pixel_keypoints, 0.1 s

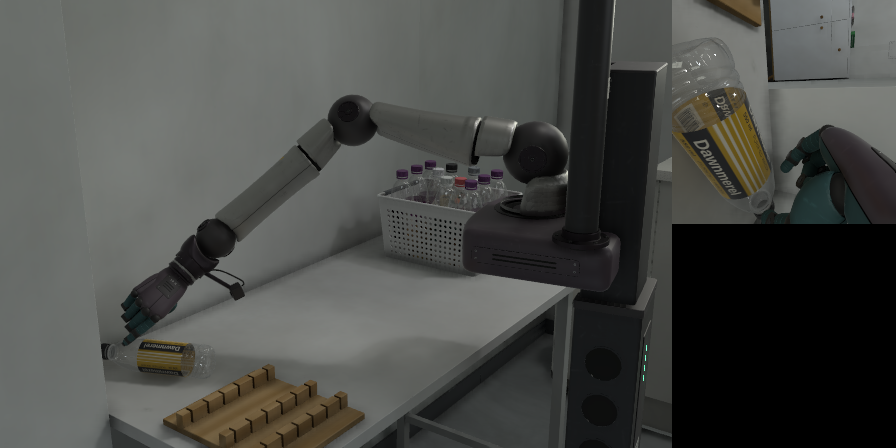R -382 209 1509, -65 67 37, -24 29 -93, 27, tips 15 18 125, 15 76 125, 7 44 74, -10 40 66, -21 39 60. Base. Camera 1453, -2 -96 -29

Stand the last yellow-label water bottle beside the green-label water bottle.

R322615506294667505283681508t500506499i500495499m500500500r500500500l500500499
